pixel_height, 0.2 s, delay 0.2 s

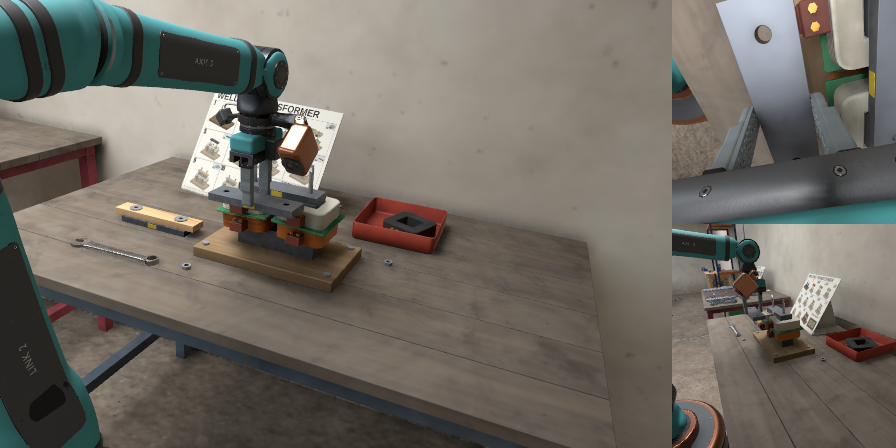R -123 342 914, 0 100 0, 38 0 93, 50. Camera 520, 3 39 92, 100 -8 0

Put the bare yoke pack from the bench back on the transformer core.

R275144258501499500490
